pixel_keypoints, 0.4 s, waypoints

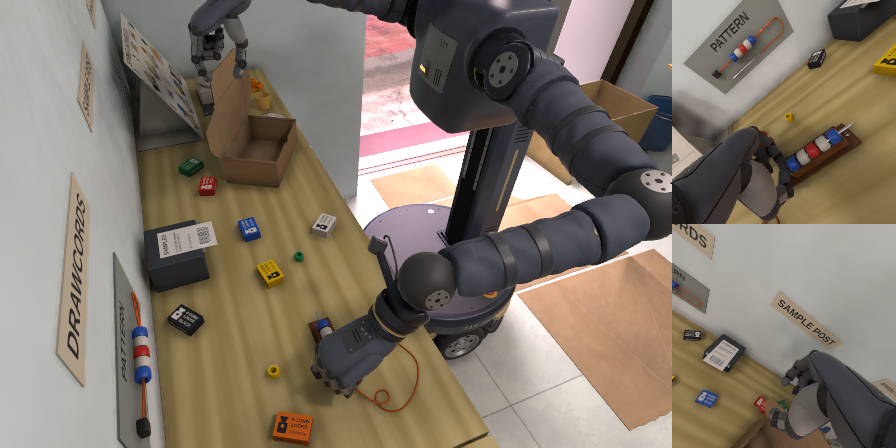R -198 -263 762, -1 73 68, -95 20 -23, 21, tips 15 22 124, 15 72 125, 6 44 75, -10 40 66, -21 39 59. L 9 229 660, -1 73 68, 93 -24 27, 0, tips 18 -39 106, 19 -51 108, 6 -44 65, -10 -42 57, -22 -41 52. Base. Camera 628, 1 -73 -68

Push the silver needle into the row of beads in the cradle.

R373163500399271501373276499t500500500i500500500m500500500r500500499l500500500 L506656497512719498498727496t500506500i499491500m500501506r500501506l500502505 B500500500
